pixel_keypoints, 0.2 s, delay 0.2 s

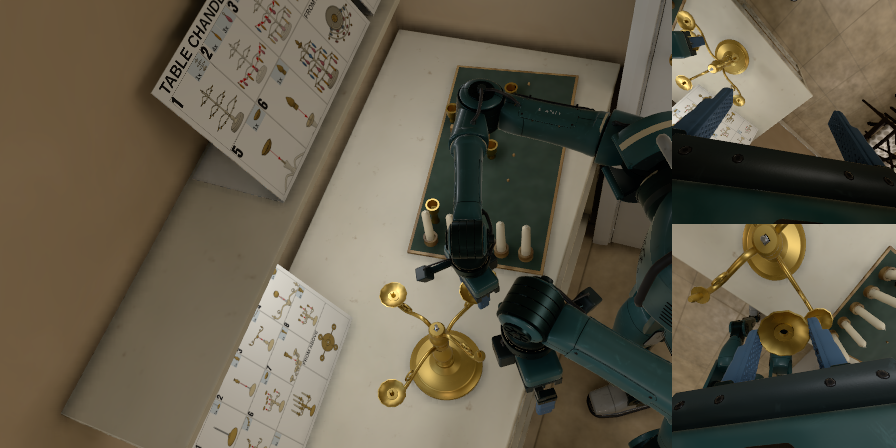R 261 124 1424, 21 47 86, -44 -73 51, 53. L 267 198 1048, 21 48 85, 22 83 -52, 110. Base. Camera 1626, -21 -48 -85

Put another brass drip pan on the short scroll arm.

R636628459645688463633642460 L691665500 B500500500
